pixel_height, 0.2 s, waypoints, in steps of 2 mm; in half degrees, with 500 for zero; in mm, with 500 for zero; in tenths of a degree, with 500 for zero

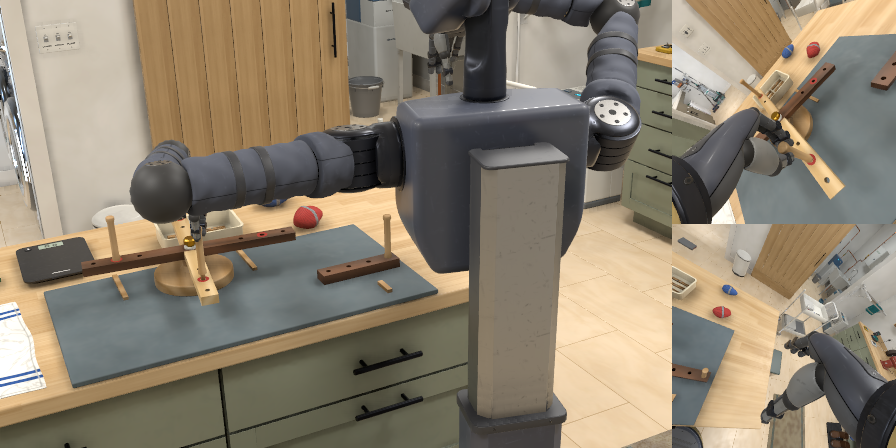R 204 418 1817, 0 100 0, -16 0 99, 96, tips 15 -12 123, 21 106 124, 4 106 125, -13 107 122, -28 104 102. L -315 677 1626, 1 100 2, 6 2 -100, 6, tips 14 -36 124, 24 -57 126, 6 -57 125, -10 -43 56, -22 -42 51. Base. Camera 1771, -2 38 92, 100 5 0

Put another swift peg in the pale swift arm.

R441073677 L197236541498500500494t504484495i498512496m500505498r500500500l501501501 B500500500
